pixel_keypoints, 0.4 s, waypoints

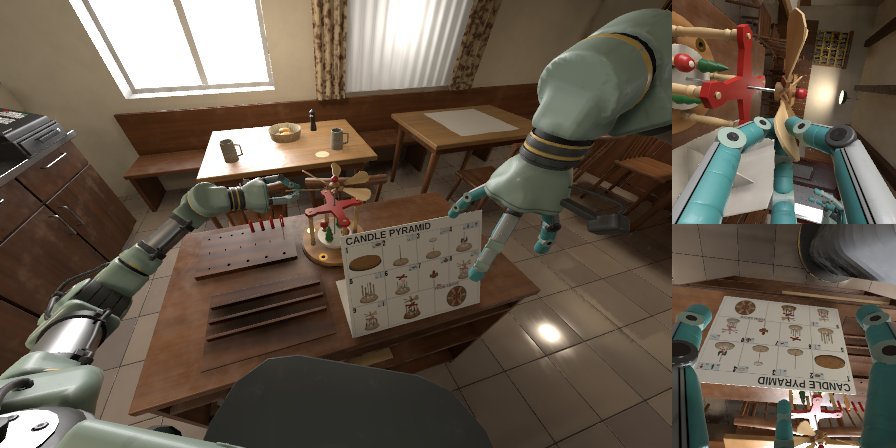R 260 29 379, 0 73 68, -99 -10 11, 142, tips 0 -82 147, 71 41 147, -71 41 147. L -118 -95 660, 84 -18 51, -13 -98 -14, 0, tips 0 10 147, 6 -5 146, -6 -5 146. Base. Head 9 43. Camera 670, 0 -73 -68

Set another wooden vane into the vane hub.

R693432498703532498602516499 L419458502460447502461453500t500490495i490507494m510507494 B500499501
